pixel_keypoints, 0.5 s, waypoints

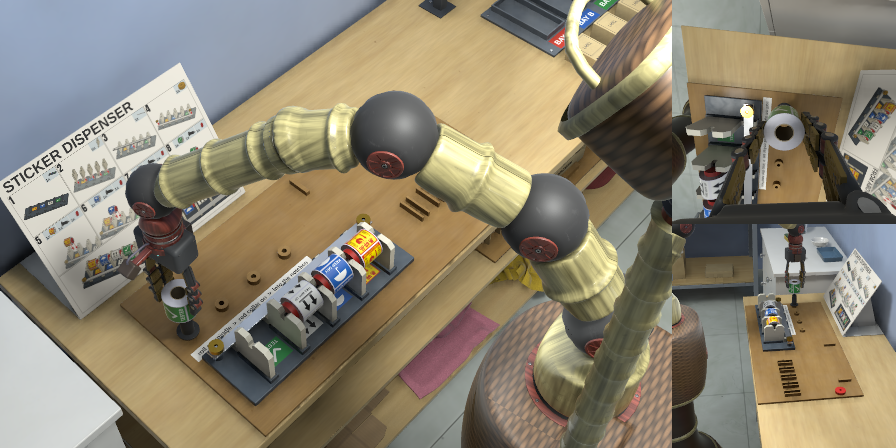R -269 123 1626, 1 62 79, -82 -45 36, 56. Base. Camera 1492, -1 -62 -79

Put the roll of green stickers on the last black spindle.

R335557513361631514332603512 B500501500
